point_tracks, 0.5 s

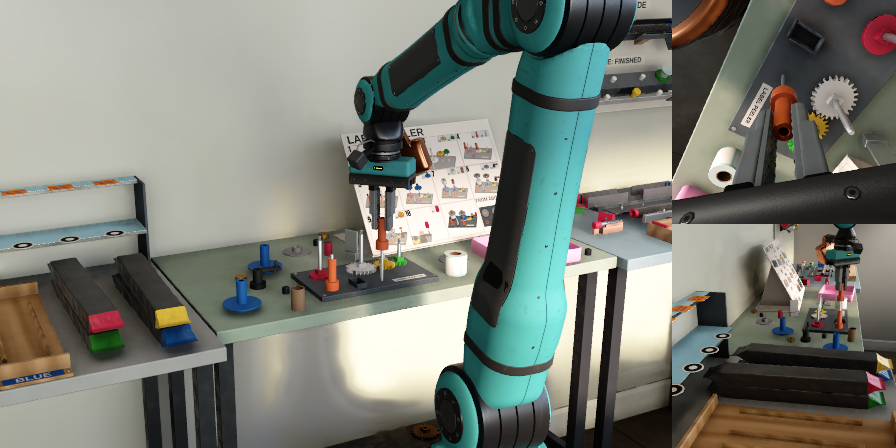R 84 -2 1582, 1 96 28, -93 -9 35, 13. Camera 568, -1 -96 -28
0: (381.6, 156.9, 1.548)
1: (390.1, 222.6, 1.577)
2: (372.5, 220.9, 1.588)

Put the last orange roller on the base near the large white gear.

0: (381.4, 166.9, 1.552)
1: (386.4, 231.9, 1.583)
2: (375.7, 230.9, 1.590)
